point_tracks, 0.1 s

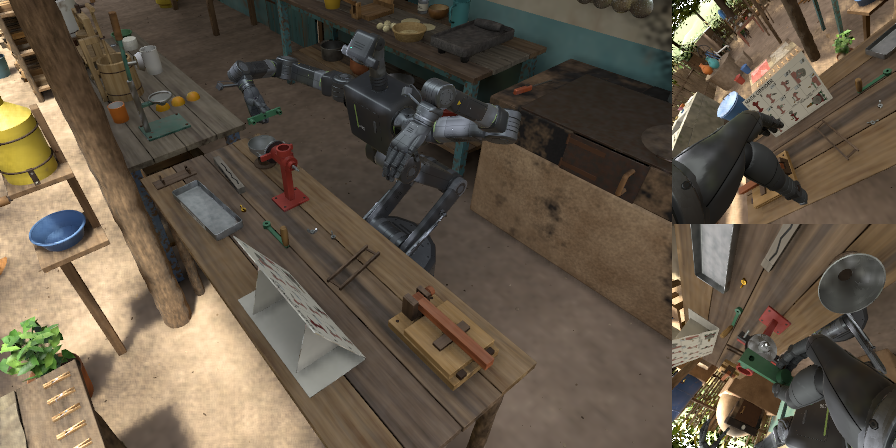R -280 -422 1790, 59 52 -62, 5 74 67, 18, tips 15 30 124, 24 63 125, 6 64 125, -10 43 56, -22 42 51. L 188 -165 1321, 5 74 67, 81 -43 41, 96, tips 15 12 123, 21 -106 124, 4 -106 125, -13 -107 122, -28 -104 102. Base. Camera 1171, -5 -74 -67
0: (248.0, 103.2, 1.865)
1: (261.9, 109.7, 1.778)
2: (263.4, 118.6, 1.803)
3: (0.015, 0.030, 0.124)
4: (0.024, 0.063, 0.125)
5: (0.006, 0.064, 0.125)
6: (-0.010, 0.043, 0.056)
7: (-0.022, 0.042, 0.051)
10: (402.8, 128.4, 1.240)
11: (415.5, 157.7, 1.345)
12: (385.2, 172.9, 1.297)
13: (0.015, 0.012, 0.123)
14: (0.021, -0.106, 0.124)
15: (0.004, -0.106, 0.125)
16: (-0.013, -0.107, 0.122)
17: (-0.028, -0.104, 0.102)
base: (0.000, 0.000, 0.000)

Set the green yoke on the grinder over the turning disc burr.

0: (247.2, 117.2, 1.891)
1: (261.1, 126.1, 1.809)
2: (262.0, 131.3, 1.825)
3: (0.018, 0.055, 0.115)
4: (0.022, 0.050, 0.121)
5: (0.006, 0.051, 0.120)
7: (-0.021, 0.042, 0.051)
10: (402.8, 128.5, 1.240)
11: (415.5, 157.8, 1.345)
12: (385.1, 173.0, 1.297)
